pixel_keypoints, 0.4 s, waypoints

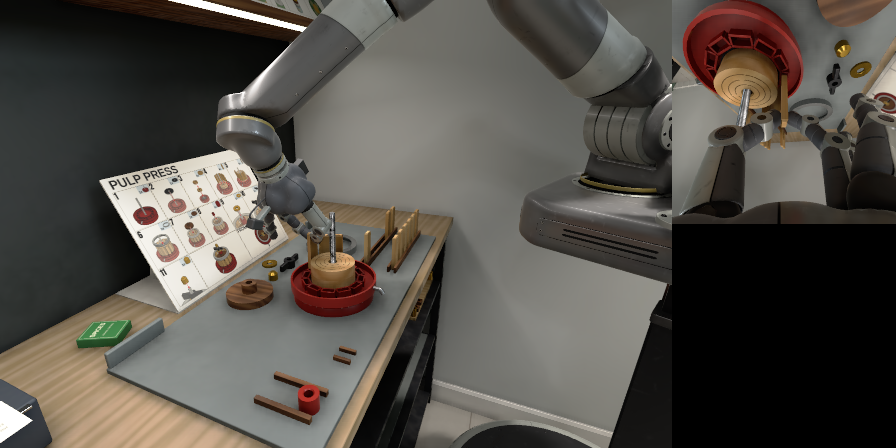R -53 20 776, 32 63 71, -78 -24 57, 3, tips 0 -14 175, 30 95 177, 0 12 178, -30 94 176. Base. Camera 429, -2 -94 -35

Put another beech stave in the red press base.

R452465509477524510471520506t500513495i500500500m500479490r500500500 B500500500
